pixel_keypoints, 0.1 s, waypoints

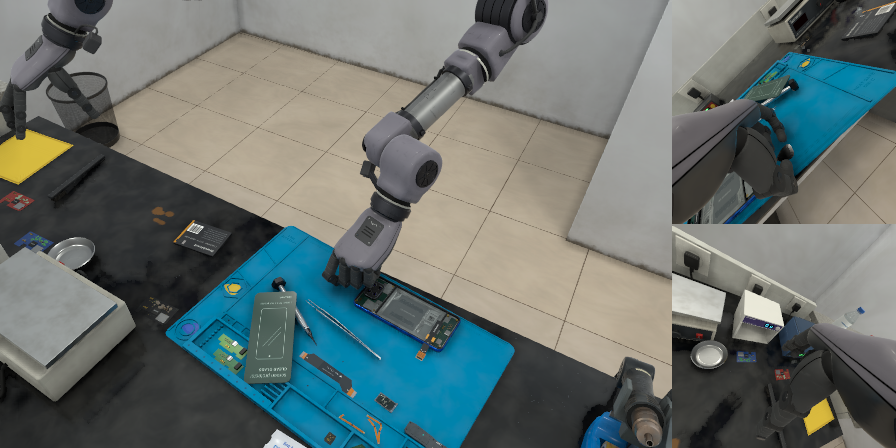R -471 -174 889, -1 71 71, -90 31 -32, 96, tips 15 -12 123, 26 105 124, 5 106 125, -16 106 122, -40 102 103. L 31 92 900, 0 71 70, 72 -49 49, 14, tips 15 -26 108, 23 -67 109, 5 -44 75, -11 -40 66, -27 -37 60. Base. Camera 694, 0 -71 -70

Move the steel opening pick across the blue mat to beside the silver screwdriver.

R193245500257332500185358499t500500500 L519505502524573500512587503t500498500i500504501m500500500r500500500l500500500 B500500500
